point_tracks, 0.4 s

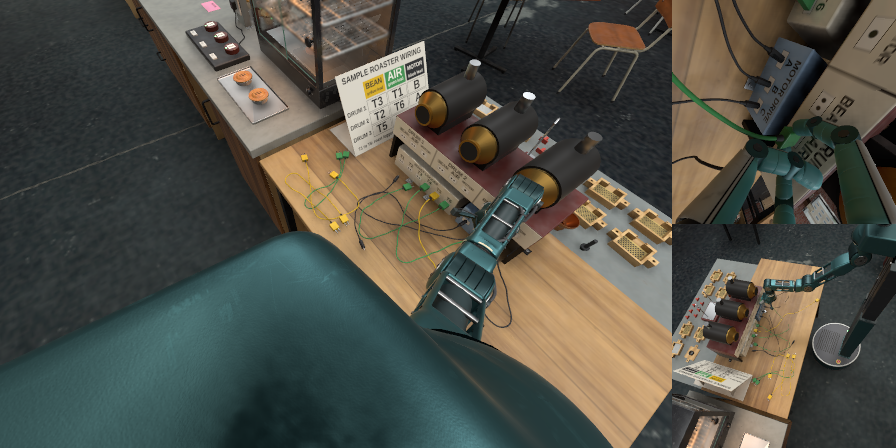R 457 2 810, 50 7 86, 65 -70 -31, 30, tips 0 29 106, 18 10 150, -18 10 150. Base. Head 61 60. Camera 853, 0 -50 -87
0: (492.2, 220.4, 0.706)
1: (485.5, 229.7, 0.817)
2: (499.7, 217.7, 0.802)
3: (0.000, 0.029, 0.106)
4: (0.018, 0.010, 0.150)
5: (-0.018, 0.010, 0.150)
base: (0.000, 0.000, 0.000)
head: (1.059, 1.052)

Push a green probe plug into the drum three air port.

0: (495.7, 218.1, 0.709)
1: (490.9, 225.7, 0.819)
2: (501.0, 217.2, 0.807)
4: (0.002, 0.001, 0.142)
5: (-0.002, 0.002, 0.142)
